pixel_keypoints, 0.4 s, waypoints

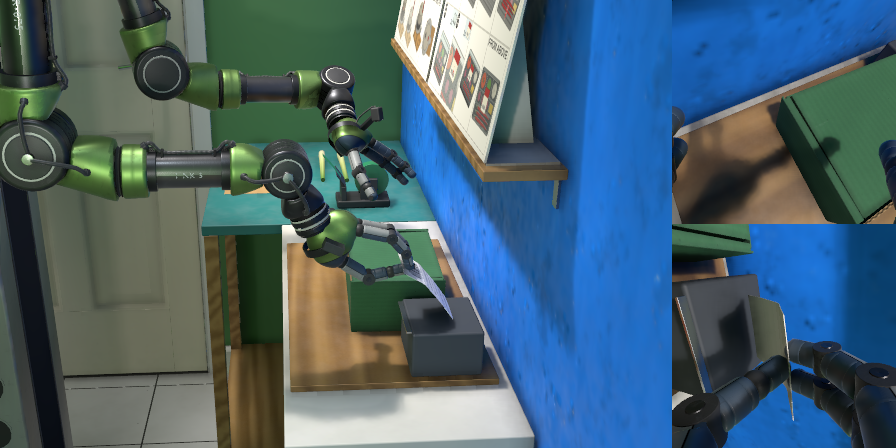R 100 63 1292, 90 37 21, 42 -85 -32, 0, tips 0 -4 145, 12 9 146, -12 9 146. L 101 -76 1613, 62 77 -12, -50 27 -82, 126, tips 0 75 145, 12 -74 147, -12 -74 146. Base. Camera 724, 0 -92 -38

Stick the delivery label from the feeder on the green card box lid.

R488459545553509544559494544t500507497i500494498m500494498 L512368500535452501567427499t500500500i500500500m500500500 B500500500
